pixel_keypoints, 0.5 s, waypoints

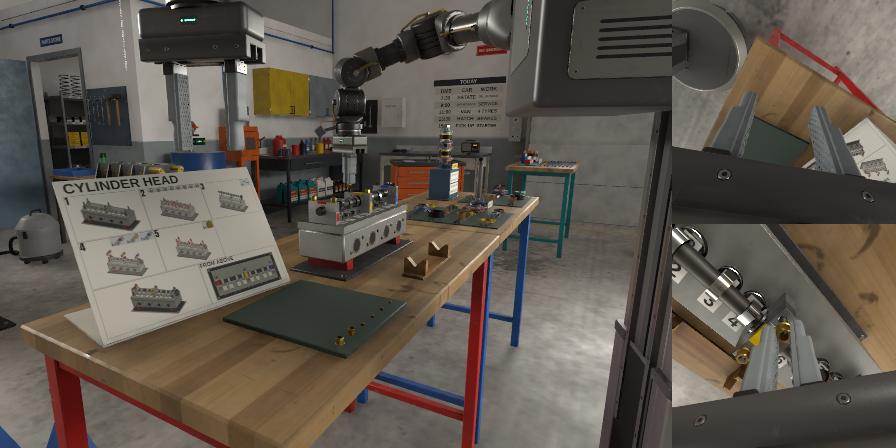R 37 -126 1231, 0 98 21, -49 -18 85, 12. L -129 -87 445, 0 98 20, -97 -5 23, 48. Base. Camera 343, 0 -98 -21

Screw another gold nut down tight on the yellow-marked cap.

R512374502514440507510438498 L365182500
